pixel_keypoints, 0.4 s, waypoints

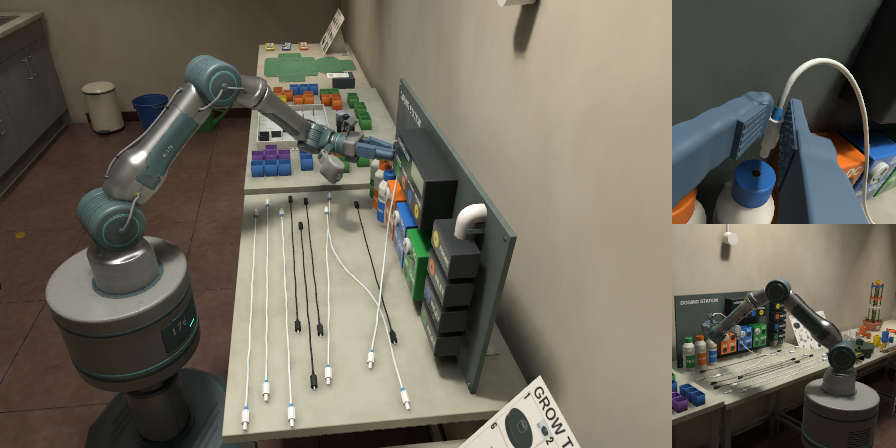R 156 -199 1379, 92 23 -32, -39 51 -76, 11. Base. Camera 849, 1 -83 -56

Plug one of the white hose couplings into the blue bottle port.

R515383500554392497552397503 B500500500
